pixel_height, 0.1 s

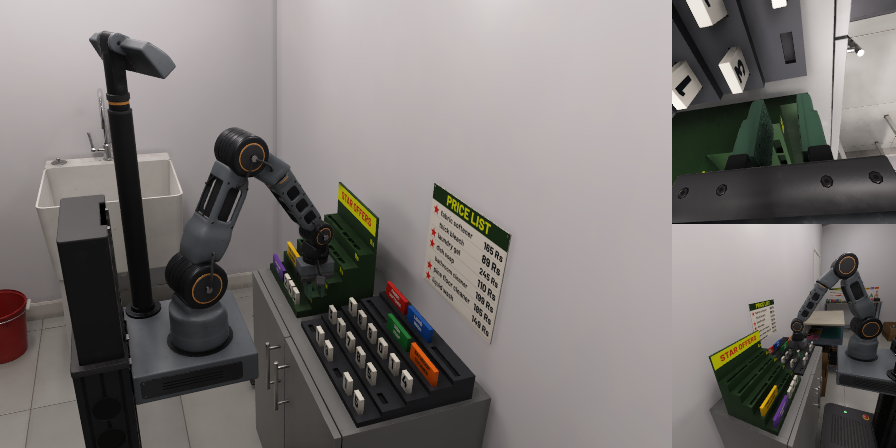R -27 850 1381, 0 100 1, -93 0 -36, 25. Base. Camera 978, 2 42 91, 100 -4 0

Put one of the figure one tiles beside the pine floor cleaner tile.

R317303117499500500500 B500500500
